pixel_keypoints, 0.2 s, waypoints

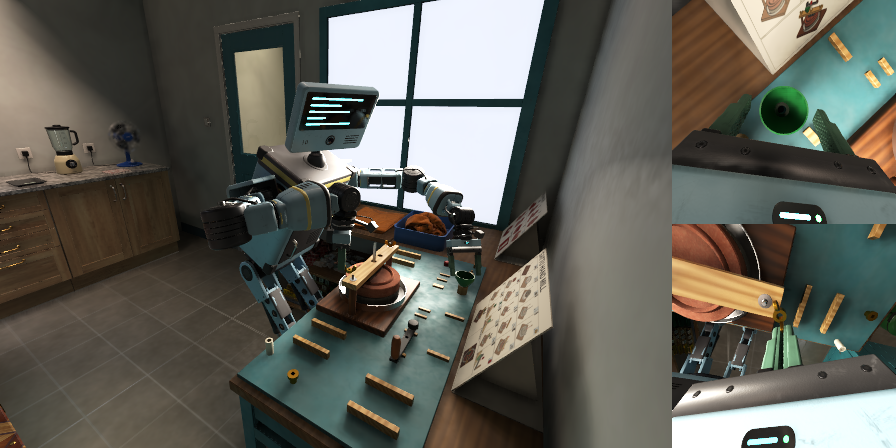R 17 121 899, -2 93 35, -8 35 -93, 3. L 473 177 1115, 2 99 -13, -100 1 -7, 86. Base. Camera 651, 1 -94 -35

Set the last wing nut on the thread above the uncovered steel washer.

R511504524510558518509561528 L625522500 B500500500
